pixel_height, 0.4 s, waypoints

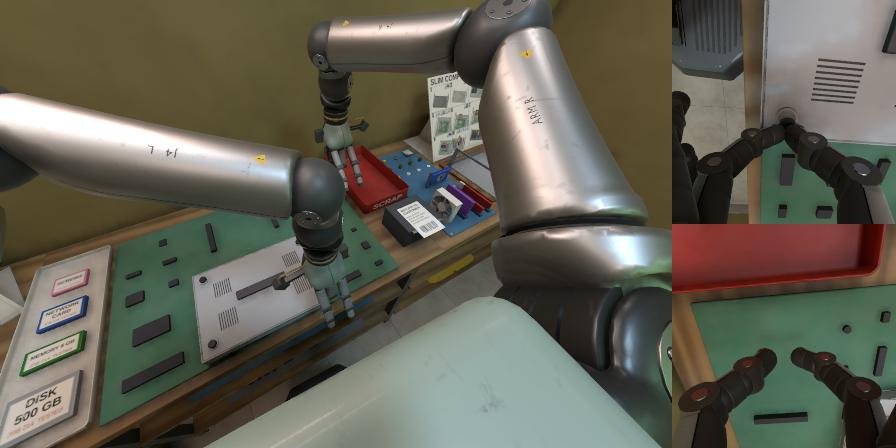R -1 412 563, 0 100 0, 47 0 -88, 11, tips 0 -15 145, 23 102 129, 0 13 146, -23 103 129. L -27 482 218, -1 100 2, -47 -2 88, 0, tips 0 10 144, 23 -80 145, 0 -6 146, -23 -84 143. Base. Head -25 50. Camera 547, 0 77 64, 100 0 0

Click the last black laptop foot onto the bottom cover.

R335167135500500500501t500500500i500500500m500501501r500500500 L322285064500501500500t500494498i500500500m500510496r500494496 B500500500 E501500
